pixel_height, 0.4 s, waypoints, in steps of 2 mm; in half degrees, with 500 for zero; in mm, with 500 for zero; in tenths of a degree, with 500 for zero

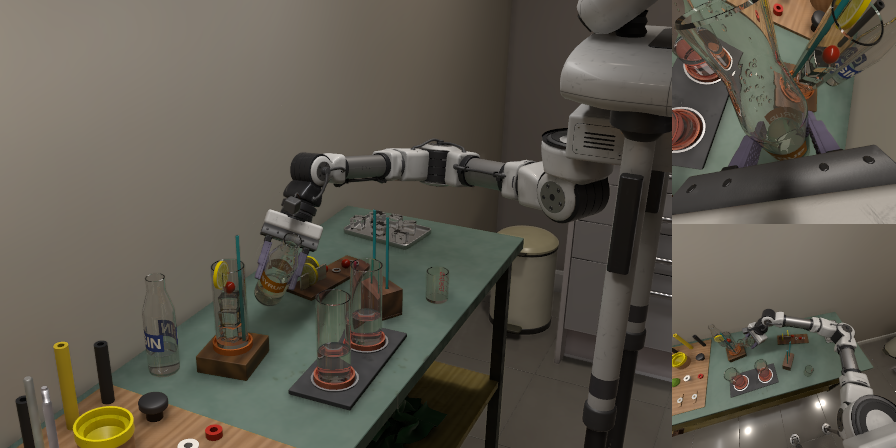R -123 720 1449, -31 81 -50, -94 -35 2, 56. Base. Camera 1701, 0 39 92, 100 1 0

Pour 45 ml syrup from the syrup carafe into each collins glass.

R265270484471520489490 B500500500
